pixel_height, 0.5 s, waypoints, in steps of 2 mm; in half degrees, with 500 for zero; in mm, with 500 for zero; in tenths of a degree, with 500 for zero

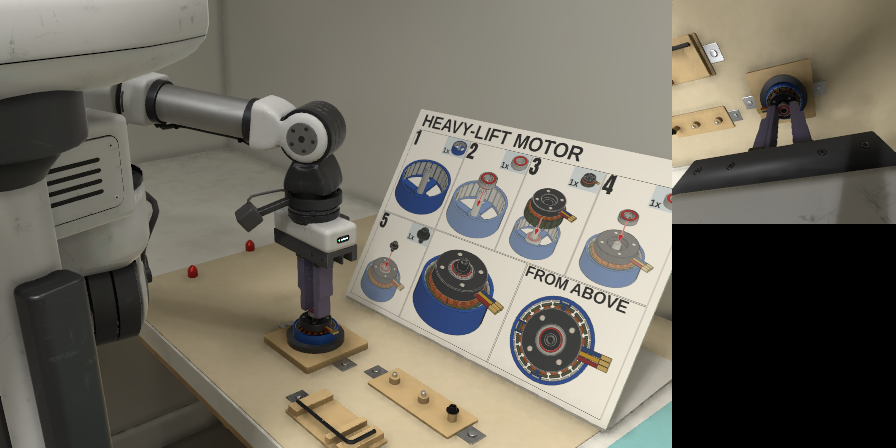R -26 409 788, 0 100 0, -63 0 78, 18. Base. Camera 1332, 0 36 93, 100 0 0

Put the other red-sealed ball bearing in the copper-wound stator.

R314307458500500500482
